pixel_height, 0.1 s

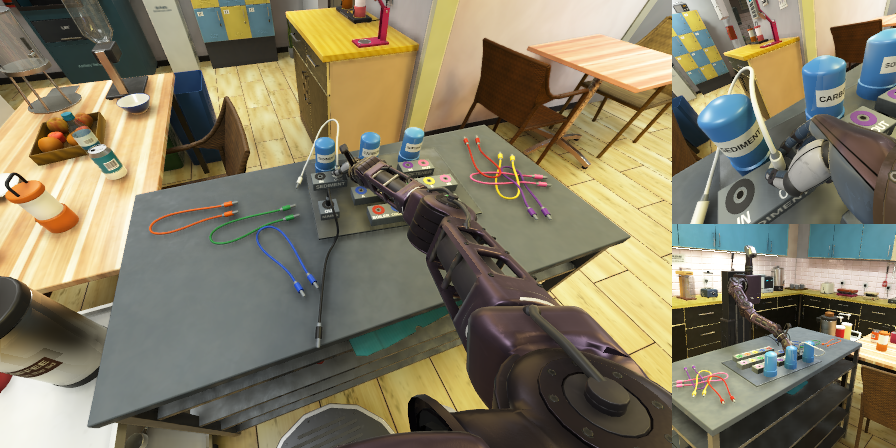R 5 530 658, -70 62 34, 54 15 83, 8, tips 16 24 104, 16 51 105, 5 38 53, -8 36 47, -18 35 42. Base. Head -20 50. Camera 578, 0 77 64, 100 0 0

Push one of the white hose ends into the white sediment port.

R337169055500500500501t497500501i497503501m500498506r500498504l500499503 B500500500
